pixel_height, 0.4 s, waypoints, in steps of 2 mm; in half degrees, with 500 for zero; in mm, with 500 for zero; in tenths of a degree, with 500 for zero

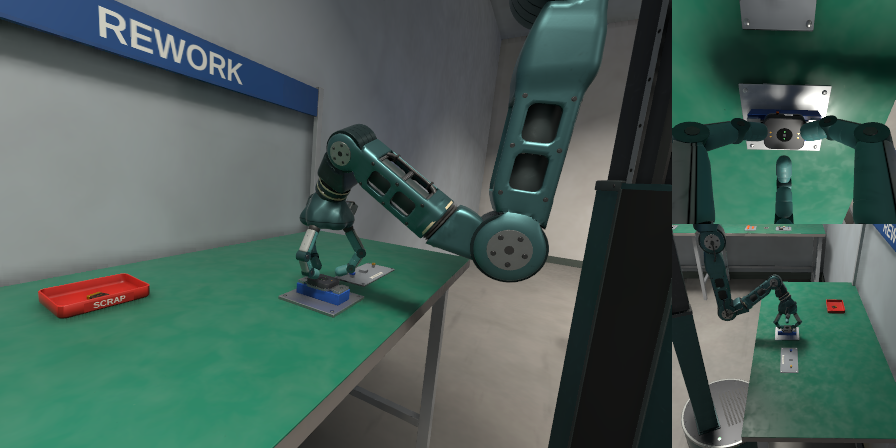R -11 188 585, 0 100 0, 48 0 -88, 41, tips 0 -29 137, 25 14 137, -25 15 137. Base. Camera 1036, 1 15 99, 100 -7 0

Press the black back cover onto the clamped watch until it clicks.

R322275423500500500485t500507499i493496499m507496500 B500500500
